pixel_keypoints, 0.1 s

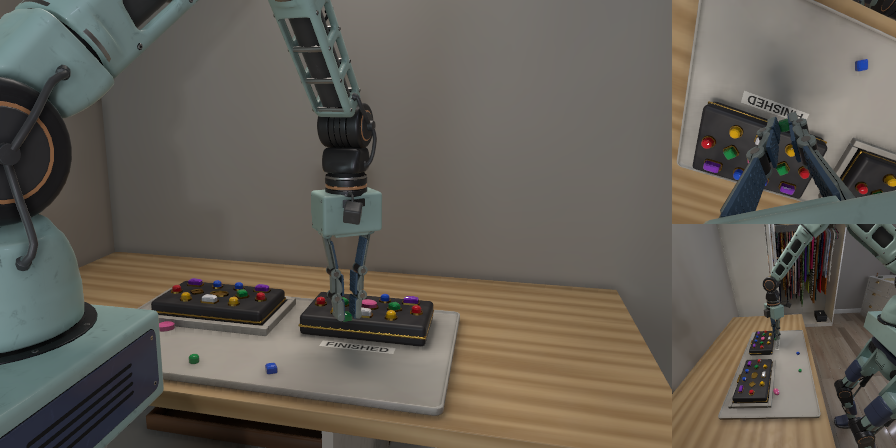R 17 128 957, 1 97 23, -94 9 -34, 15. Base. Camera 417, 0 -97 -23

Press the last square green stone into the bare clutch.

R480497526487604523476606528 B500500500
